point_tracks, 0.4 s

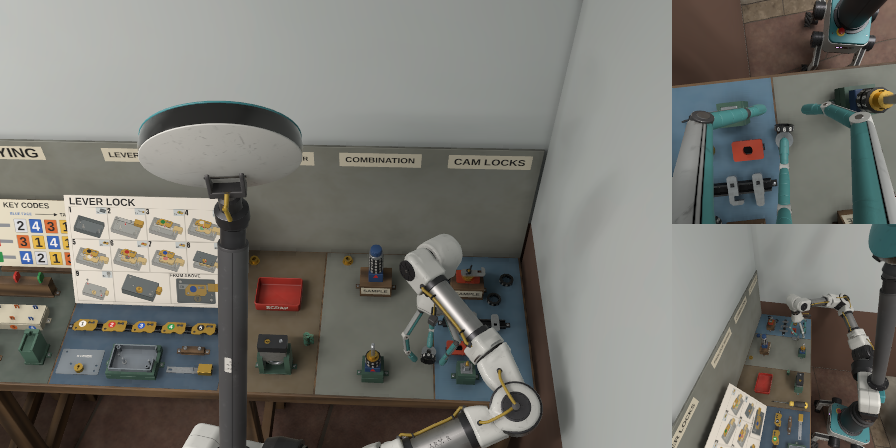R 223 312 1861, -2 84 54, -77 -36 53, 60, tips 0 -36 199, 31 18 199, -31 18 199. Base. Camera 1668, -3 -67 -74
0: (432.3, 314.1, 1.797)
1: (441.9, 360.6, 1.840)
2: (414.3, 345.8, 1.882)
3: (0.000, -0.036, 0.199)
4: (0.031, 0.018, 0.199)
5: (-0.031, 0.018, 0.199)
base: (0.000, 0.000, 0.000)

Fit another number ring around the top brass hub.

0: (431.8, 315.3, 1.801)
1: (441.7, 361.6, 1.844)
2: (413.9, 346.9, 1.887)
3: (0.000, -0.037, 0.199)
5: (-0.031, 0.019, 0.199)
